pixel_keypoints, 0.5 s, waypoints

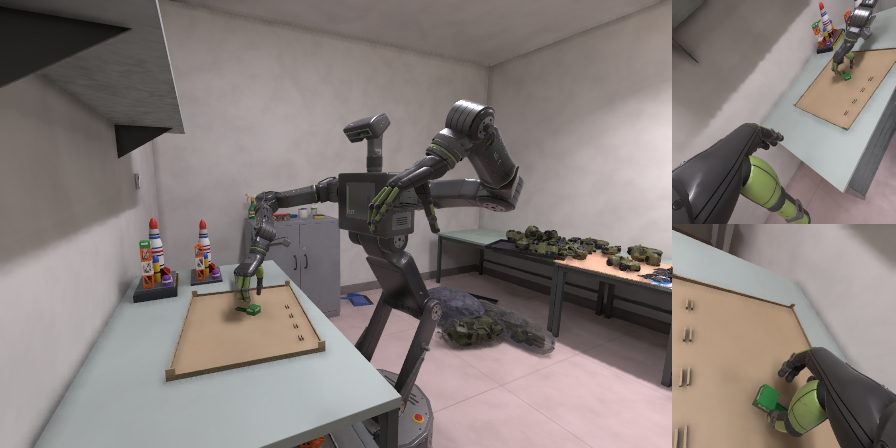R -281 239 1028, 1 99 15, -41 14 -90, 48, tips 15 15 124, 24 78 125, 7 78 125, -10 40 66, -22 39 59. L 133 6 595, -1 99 15, 100 2 -4, 96, tips 15 12 123, 21 -106 124, 4 -106 125, -13 -107 122, -28 -104 102. Base. Camera 459, 0 -99 -15

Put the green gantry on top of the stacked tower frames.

R414569507t500500500i500500500m500500500l500501500 L570410500597504500537502500 B500500500
